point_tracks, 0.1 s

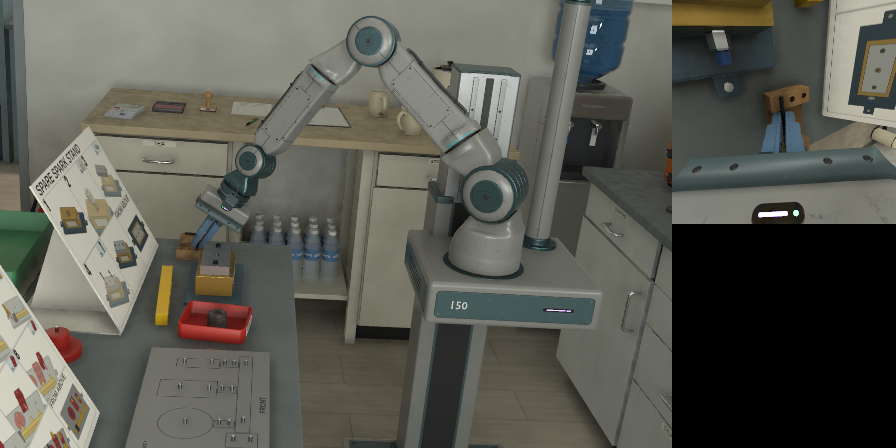R -300 41 1891, -58 77 25, -81 -53 -26, 4. Base. Camera 734, 9 -94 -34
0: (228.0, 198.7, 1.861)
1: (202.4, 244.5, 1.894)
2: (193.0, 238.7, 1.888)
base: (0.000, 0.000, 0.000)

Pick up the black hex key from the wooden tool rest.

0: (228.1, 195.4, 1.858)
1: (201.8, 240.9, 1.891)
2: (193.8, 236.0, 1.886)
